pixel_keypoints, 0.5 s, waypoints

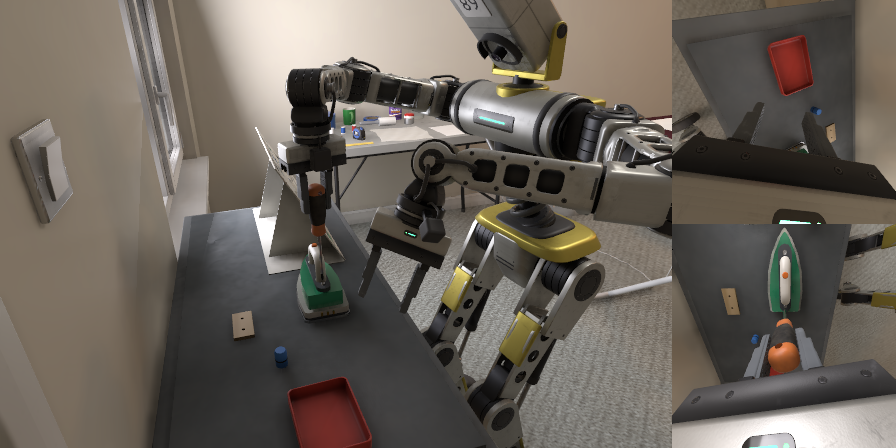R -37 -37 821, 5 90 43, 89 -23 39, 33. L 72 107 659, -33 92 24, -93 -36 9, 54. Base. Camera 574, -4 -90 -43

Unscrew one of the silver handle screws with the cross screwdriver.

R475381505474475517485474493 L577496500523591500572620500 B500500500
